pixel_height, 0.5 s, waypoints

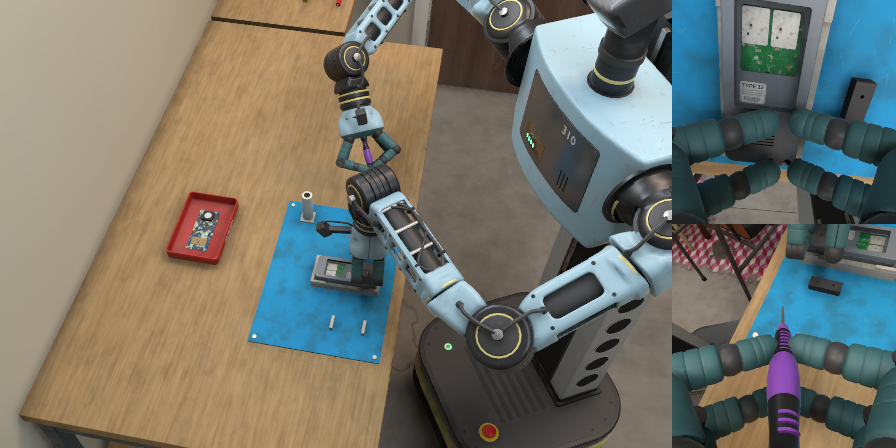R 69 1054 937, 22 66 -71, -97 13 -19, 3, tips 18 -10 107, 19 9 108, -19 5 109, -19 -4 109. L 58 1116 771, -1 100 0, 7 0 100, 4, tips 19 10 109, 19 -10 109, -19 -10 109, -19 10 109. Base. Camera 1135, 0 79 62, 100 0 0

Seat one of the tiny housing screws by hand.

R371177081500500500497t499510491i508485486m500482484r500518483 L366269018500500500501t500500500i500500501m500500501r500501501
